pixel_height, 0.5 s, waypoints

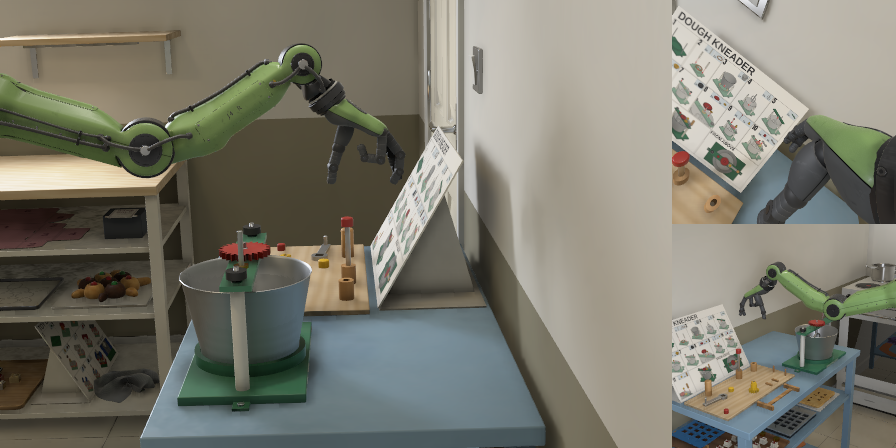R 39 326 1658, 0 100 0, 100 0 8, 95, tips 17 -10 123, 22 104 124, 6 96 126, -10 40 66. Base. Camera 571, -1 24 97, 100 3 0

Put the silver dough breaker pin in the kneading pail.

R361172245500494500479t498514502i502486502m500498499r500500500 B500500500
